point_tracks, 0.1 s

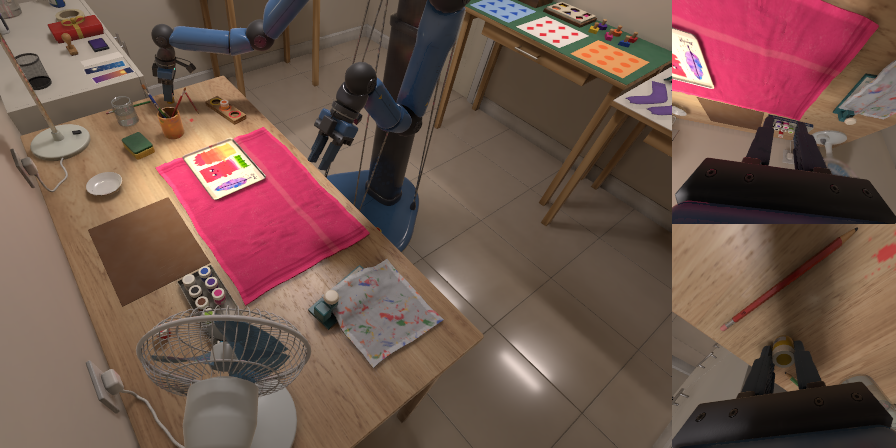R -625 -482 1511, -22 65 73, 13 76 -64, 29. L -44 -159 1031, -46 82 35, 69 58 -44, 30. Base. Camera 1656, 5 -64 -76
0: (165.2, 64.2, 1.423)
1: (168.7, 90.5, 1.527)
2: (167.0, 97.9, 1.495)
10: (339.6, 117.8, 0.988)
11: (324.5, 165.5, 1.020)
12: (311.4, 155.6, 1.042)
base: (0.000, 0.000, 0.000)

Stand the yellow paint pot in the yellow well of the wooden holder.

0: (165.2, 64.1, 1.423)
1: (168.6, 90.7, 1.525)
2: (167.0, 97.4, 1.496)
10: (339.6, 117.8, 0.988)
11: (324.5, 165.5, 1.020)
12: (311.5, 155.6, 1.042)
